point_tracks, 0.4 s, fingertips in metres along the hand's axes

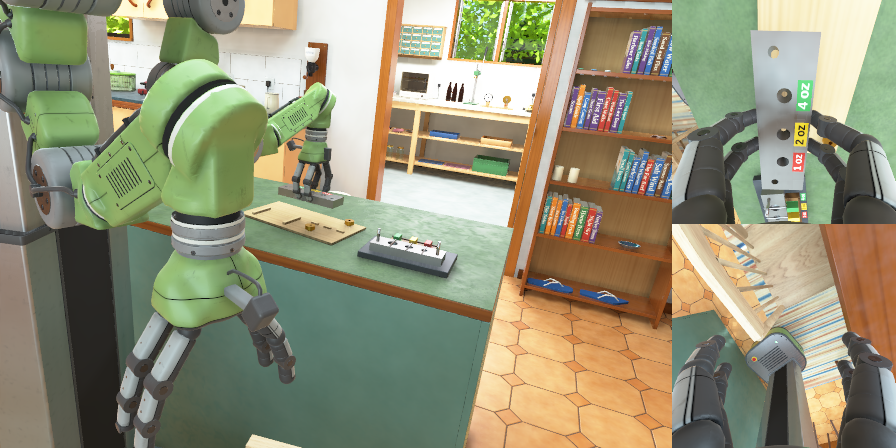R -116 160 448, -6 94 32, -72 18 -67, 126, tips 18 -74 147, 18 74 147, -18 74 147, -18 -74 147. L -68 -86 1323, -9 94 32, 52 -23 82, 49, tips 18 32 146, 18 -33 146, -18 -33 146, -18 32 146. Base. Camera 474, 8 -94 -33
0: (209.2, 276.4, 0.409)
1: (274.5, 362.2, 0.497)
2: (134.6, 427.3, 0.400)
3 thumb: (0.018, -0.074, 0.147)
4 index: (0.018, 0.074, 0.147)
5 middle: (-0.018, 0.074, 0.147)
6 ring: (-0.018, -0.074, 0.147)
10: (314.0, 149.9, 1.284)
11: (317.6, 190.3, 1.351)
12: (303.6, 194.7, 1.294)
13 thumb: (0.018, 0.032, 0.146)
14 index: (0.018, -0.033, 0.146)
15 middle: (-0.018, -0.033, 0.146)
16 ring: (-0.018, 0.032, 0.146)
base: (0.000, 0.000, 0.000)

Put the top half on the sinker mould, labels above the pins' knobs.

0: (208.7, 276.5, 0.409)
1: (274.3, 362.2, 0.497)
2: (134.4, 427.5, 0.400)
10: (346.5, 155.1, 1.230)
11: (347.3, 197.3, 1.291)
12: (337.9, 201.5, 1.246)
13 thumb: (0.018, 0.002, 0.134)
14 index: (0.018, 0.011, 0.127)
15 middle: (-0.018, 0.012, 0.126)
16 ring: (-0.018, -0.012, 0.127)
